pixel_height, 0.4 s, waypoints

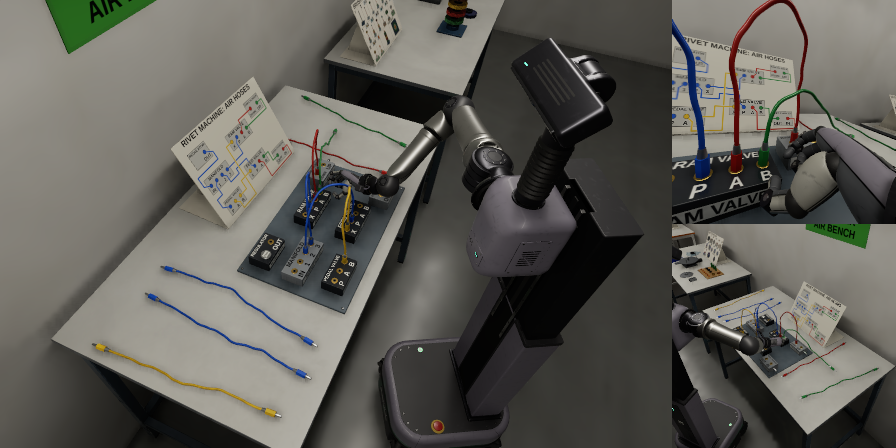R 24 1058 1058, -73 68 -12, -37 -24 90, 16, tips 14 19 91, 14 59 91, 5 37 62, -8 34 55. Base. Camera 1118, 3 76 65, 100 -4 0

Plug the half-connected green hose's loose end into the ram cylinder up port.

R332152213511489476500t500499500i500500500m500500500r500500500 B500500500
